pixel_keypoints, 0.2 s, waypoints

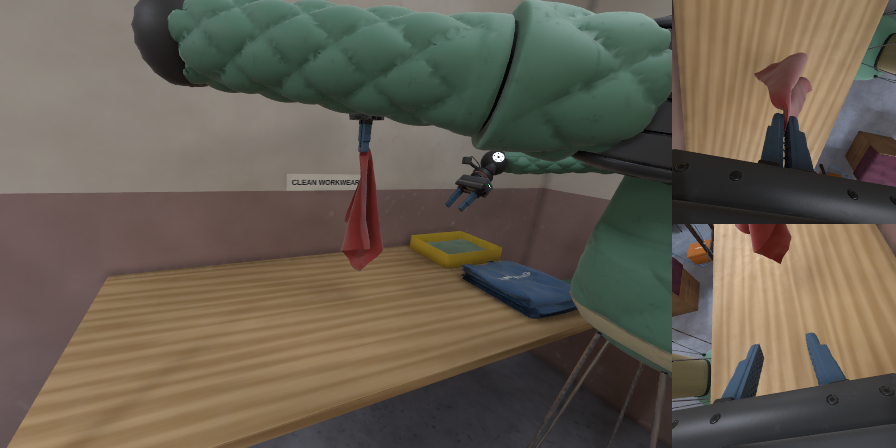R 411 -64 1031, -69 72 -9, -40 -28 87, 49. L 76 -211 832, -6 96 28, 40 28 -87, 4. Base. Camera 531, 7 -96 -28

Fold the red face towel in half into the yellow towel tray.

R641434502626474502611467502 L532316503529384507527385498 B504389501
